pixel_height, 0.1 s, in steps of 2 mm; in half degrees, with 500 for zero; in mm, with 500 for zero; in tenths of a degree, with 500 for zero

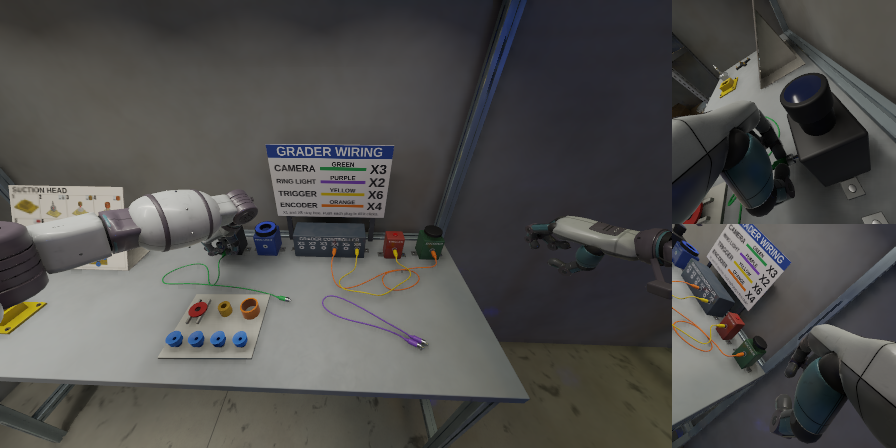R 522 390 421, 2 91 41, -44 -36 83, 16, tips 24 32 133, 26 84 135, 9 54 93. L -412 572 613, -1 100 4, 100 0 7, 0, tips 24 -42 133, 27 -69 135, 8 -55 79. Base. Camera 1492, 0 57 82, 100 0 0

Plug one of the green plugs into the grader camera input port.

R541254551t500500500i499500500m500500500 L224253461499501500500t502489495i502511494m500500500 B500500500
